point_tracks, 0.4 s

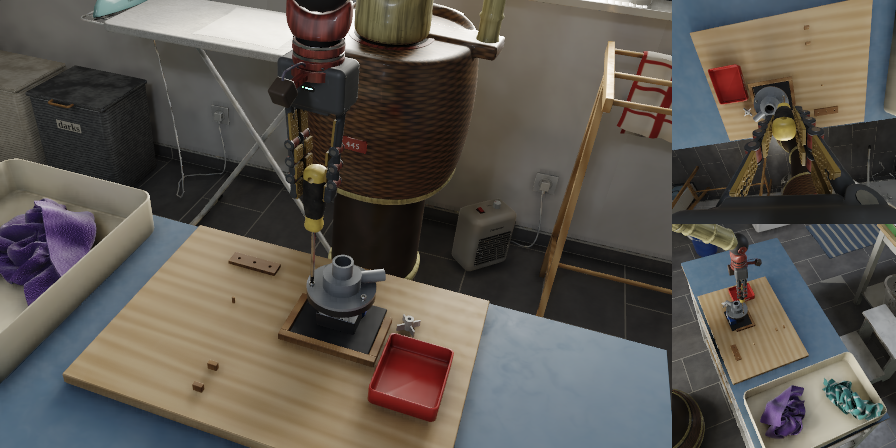R -28 -56 882, -4 81 59, -89 -29 35, 31. Camera 759, 4 -81 -59
0: (316.6, 101.8, 0.811)
1: (331.3, 187.1, 0.873)
2: (298.7, 177.0, 0.891)

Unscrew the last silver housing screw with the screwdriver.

0: (316.8, 97.7, 0.804)
1: (320.7, 181.1, 0.871)
2: (309.5, 175.6, 0.881)
